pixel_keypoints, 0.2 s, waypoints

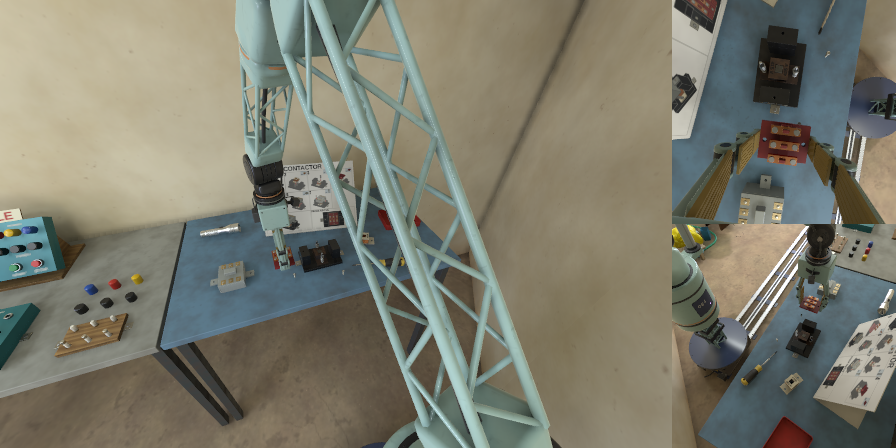R -191 109 881, 2 78 62, 32 58 -74, 89. Base. Head -20 38. Camera 725, 0 -79 -61

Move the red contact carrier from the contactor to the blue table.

R432517499435542494439570503 B500500500
